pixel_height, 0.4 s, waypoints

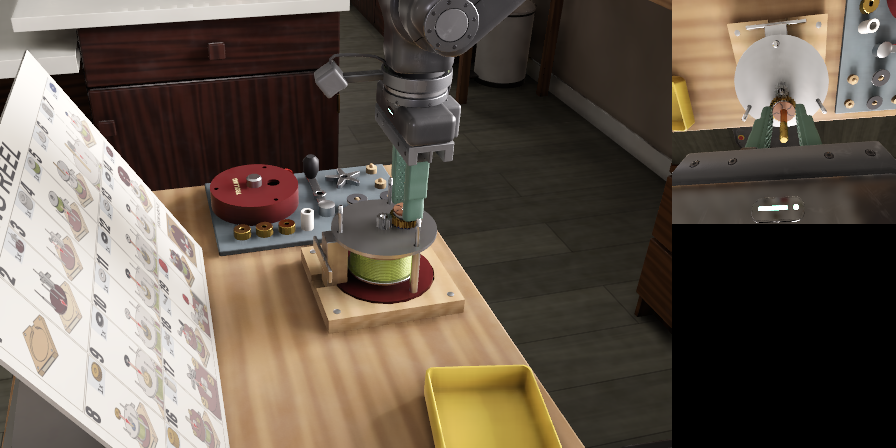R 80 406 699, 0 100 1, -25 -1 97, 27. Camera 515, 0 53 85, 100 -1 0

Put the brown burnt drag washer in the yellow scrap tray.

R411142178500500500496
